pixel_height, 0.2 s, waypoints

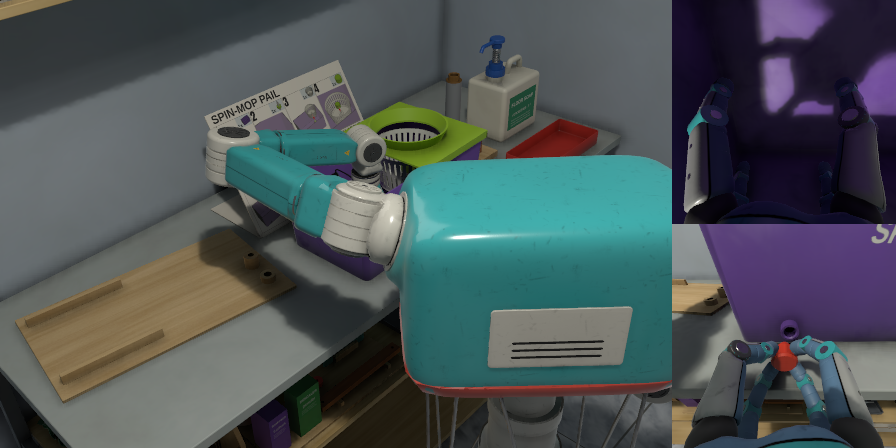R 108 928 1214, -70 19 69, 59 69 41, 21, tips 0 -17 122, 18 0 122, 0 17 122, -17 0 122. L 18 908 1318, -1 100 0, -3 0 100, 126, tips 0 73 123, 73 0 123, 0 -72 123, -73 0 123. Base. Camera 961, -3 55 83, 100 5 0

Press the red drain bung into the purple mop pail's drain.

R415264034500504500485t502527481i460495465m510466474r529493480 L371229053501503500500t500500500i500500500m500500500r500500499 B494499516
